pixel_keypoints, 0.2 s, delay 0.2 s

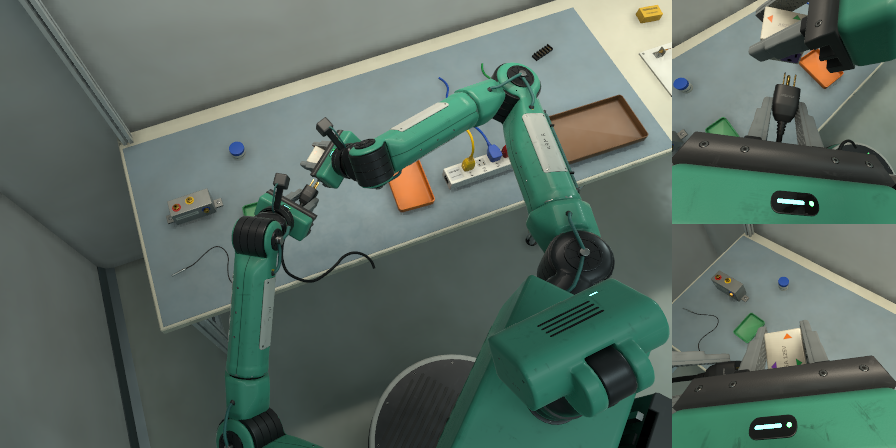R -50 -146 1170, -56 -17 81, 51 -85 17, 39. L -64 -53 1158, 37 -37 85, 86 49 -17, 29. Camera 1315, -4 -41 -91

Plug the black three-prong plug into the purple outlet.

R507404500470411501482383499 L444490502474462503466455499
